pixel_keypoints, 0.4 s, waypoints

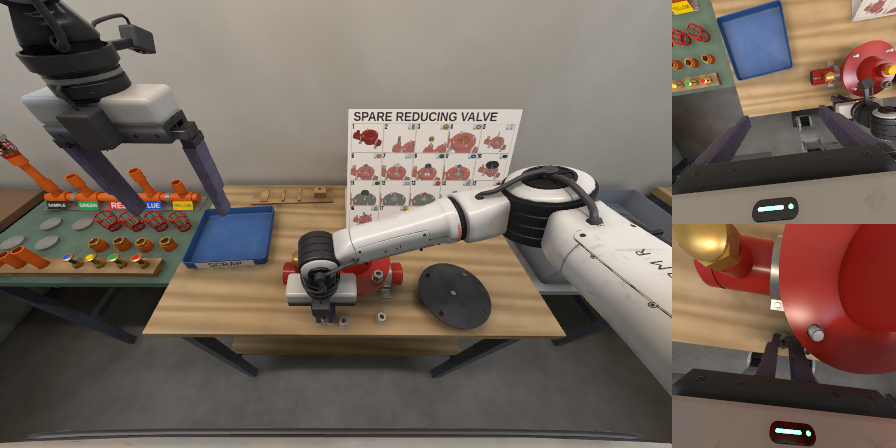R -27 222 537, 0 67 74, 100 0 0, 18. L -249 -29 357, 0 67 74, 100 1 0, 128. Base. Head 0 48. Camera 564, 0 -67 -74

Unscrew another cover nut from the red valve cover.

R486603499477636499499636499 L292363499
